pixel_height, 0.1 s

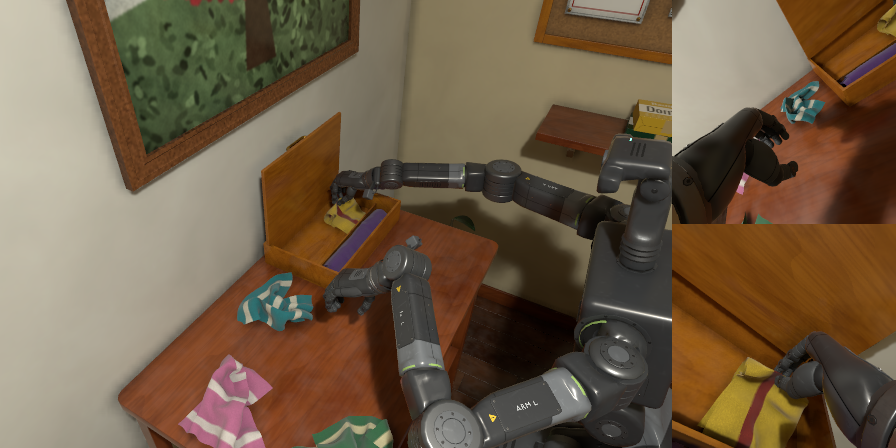R 6 910 1270, -33 93 18, -82 -38 43, 0, tips 14 38 125, 21 51 126, 4 53 126, -13 47 121, -28 49 109. L 34 820 746, -8 100 4, 88 9 -47, 37, tips 15 -21 124, 21 -73 125, 4 -73 125, -13 -73 122, -27 -75 109. Camera 982, 0 62 78, 100 0 0

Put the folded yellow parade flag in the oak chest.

R334202058503500506500t504523491i498487495m500493496r500500500l500500500 L350304162500500500499t500500500i500500500m500500500r500500500l500500500
